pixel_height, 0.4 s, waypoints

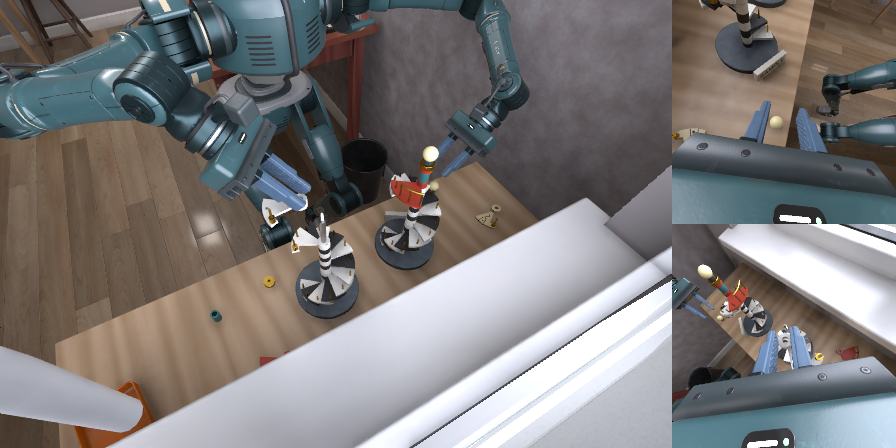R -57 368 305, 70 70 -14, -21 1 -98, 18. L 242 589 572, -61 70 -36, -50 0 86, 37. Base. Camera 677, -1 82 57, 100 1 0

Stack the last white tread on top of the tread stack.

R297194307500499501482 L453165067500504499500 B500500500
